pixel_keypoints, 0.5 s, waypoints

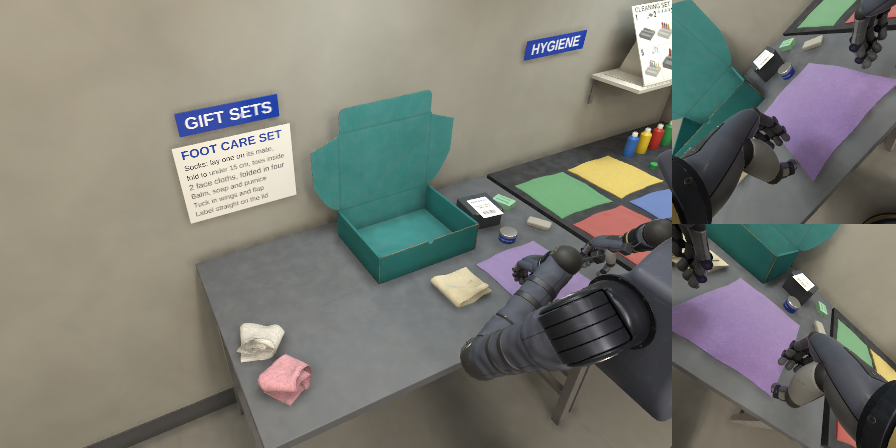R 750 128 1390, -4 80 60, -52 -53 67, 29, tips 15 25 124, 21 69 125, 4 69 125, -12 70 121, -28 71 109. L 554 173 1327, 7 78 62, 15 61 -78, 30, tips 14 -24 124, 21 -69 125, 4 -69 126, -13 -70 122, -28 -72 109. Base. Camera 1809, -3 -81 -58

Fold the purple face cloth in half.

R766528512757582513746570509t500500500i500500500m500500500r500500500l500500500 L711563503707618506695599503t500499500i500500500m500500500r500500500l500500500 B500500500
